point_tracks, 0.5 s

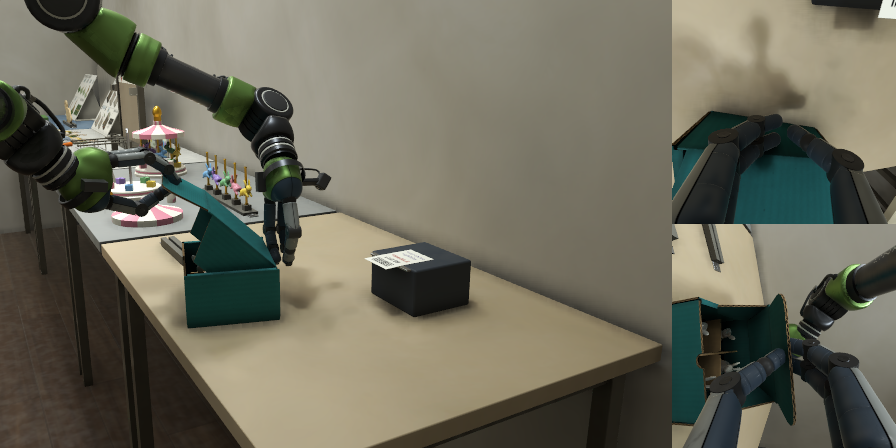R -251 -61 950, 79 0 61, 16 -96 -21, 0, tips 0 -6 144, 12 9 146, -12 6 146. L -81 48 1016, 4 100 8, 40 6 -91, 5, tips 0 12 145, 12 -10 146, -12 -10 146. Base. Camera 382, 0 -97 -25
0: (83.0, 178.8, 0.877)
1: (165.6, 188.6, 0.952)
2: (167.0, 175.4, 0.948)
3: (0.000, -0.006, 0.144)
4: (0.012, 0.009, 0.146)
5: (-0.012, 0.006, 0.146)
10: (280.9, 177.9, 1.006)
11: (286.8, 254.2, 1.005)
12: (281.5, 252.5, 1.028)
13: (0.000, 0.012, 0.145)
14: (0.012, -0.010, 0.146)
15: (-0.012, -0.010, 0.146)
base: (0.000, 0.000, 0.000)

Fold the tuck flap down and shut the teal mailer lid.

0: (87.2, 228.4, 0.894)
1: (168.6, 210.5, 0.961)
2: (165.5, 197.9, 0.955)
3: (0.000, 0.019, 0.130)
4: (0.012, -0.018, 0.129)
5: (-0.012, -0.016, 0.133)
10: (280.7, 178.4, 1.006)
11: (287.0, 254.7, 1.004)
12: (281.6, 253.0, 1.028)
15: (-0.012, -0.011, 0.147)
